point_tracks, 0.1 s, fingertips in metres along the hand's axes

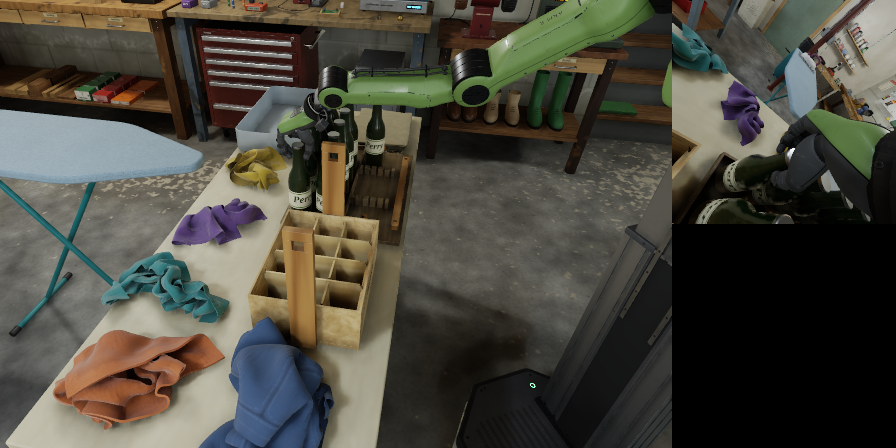R -94 -175 1131, 7 63 78, -95 -20 25, 26, tips 15 26 125, 24 68 125, 6 67 125, -10 40 66. Base. Camera 773, 1 -79 -61
0: (289.9, 112.9, 1.038)
1: (305.8, 153.8, 1.125)
2: (288.5, 150.8, 1.137)
3 thumb: (0.015, 0.026, 0.125)
4 index: (0.024, 0.068, 0.125)
5 middle: (0.006, 0.067, 0.125)
6 ring: (-0.010, 0.040, 0.066)
base: (0.000, 0.000, 0.000)

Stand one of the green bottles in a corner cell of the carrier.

0: (289.9, 112.9, 1.038)
1: (305.2, 153.6, 1.126)
2: (289.1, 150.9, 1.136)
3 thumb: (0.015, 0.025, 0.125)
4 index: (0.024, 0.064, 0.125)
5 middle: (0.006, 0.063, 0.125)
6 ring: (-0.010, 0.040, 0.065)
